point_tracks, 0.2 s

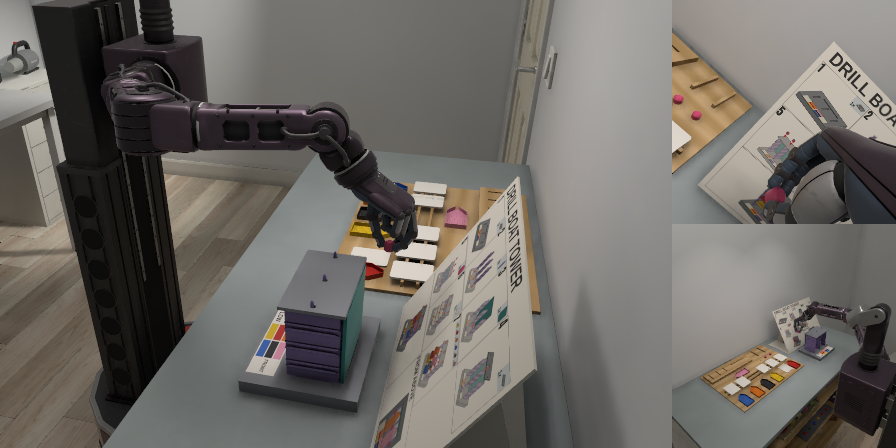R 82 27 881, -1 88 47, 97 11 -19, 10, tips 12 26 104, 20 48 105, 6 49 105, -8 35 49, -19 34 44. Base. Camera 1419, 1 -88 -47
0: (394.0, 167.1, 0.824)
1: (379.8, 239.7, 0.884)
2: (399.2, 242.0, 0.878)
3: (0.012, 0.026, 0.104)
4: (0.020, 0.048, 0.105)
5: (0.006, 0.049, 0.105)
6: (-0.008, 0.035, 0.049)
7: (-0.019, 0.034, 0.044)
base: (0.000, 0.000, 0.000)

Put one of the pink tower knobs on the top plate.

0: (377.0, 170.2, 0.787)
1: (366.4, 246.1, 0.845)
2: (380.1, 247.8, 0.842)
3: (0.013, 0.033, 0.102)
4: (0.019, 0.045, 0.104)
5: (0.005, 0.045, 0.104)
7: (-0.018, 0.035, 0.044)
